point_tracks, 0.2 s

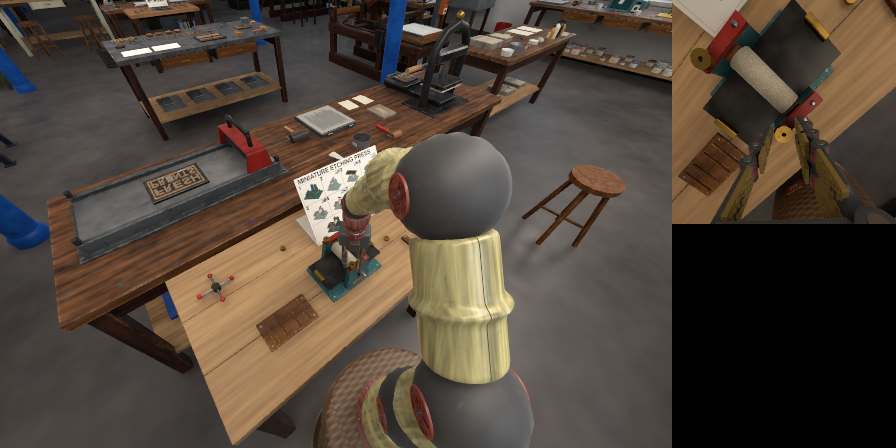R 56 132 880, 0 67 75, 100 6 -5, 33. Base. Head -29 48. Camera 902, 0 -66 -75
0: (353.3, 240.0, 0.791)
1: (343.7, 261.4, 0.882)
2: (359.3, 262.4, 0.879)
base: (0.000, 0.000, 0.000)
head: (-0.500, 0.842)

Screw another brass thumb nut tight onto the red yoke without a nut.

0: (353.2, 240.0, 0.791)
1: (348.4, 261.7, 0.881)
2: (354.3, 262.1, 0.880)
